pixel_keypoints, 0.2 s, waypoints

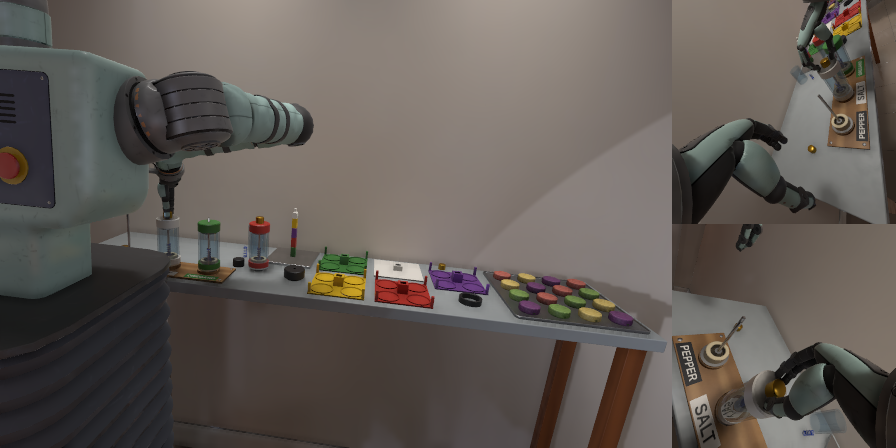R -434 -31 972, -7 97 24, -32 -25 91, 27, tips 13 19 105, 20 59 106, 6 59 106. L -687 -95 974, -8 97 24, -72 11 -68, 68, tips 13 1 104, 20 -80 106, 5 -80 105. Base. Camera 1244, 8 -97 -24

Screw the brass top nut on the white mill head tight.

R330411500334483506331478493t500500500i500500500m500500500 L231373500213445497257442503t500500500i500500500m500500500 B500500500
